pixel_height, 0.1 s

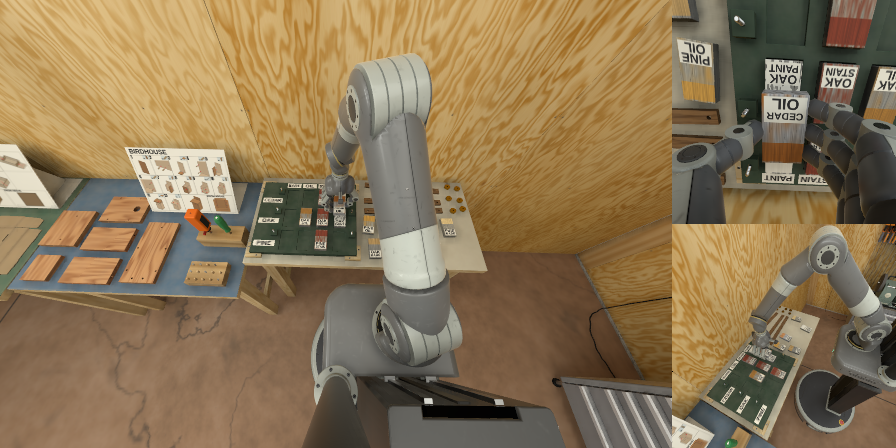R 15 779 551, 0 100 0, -100 0 3, 45, tips 0 -35 176, 30 33 178, 0 33 178, -30 33 178. Base. Camera 878, 0 87 50, 100 0 0

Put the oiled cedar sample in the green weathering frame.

R328197099501500500485t500513497i500492498m500493499r500493498 B500500500
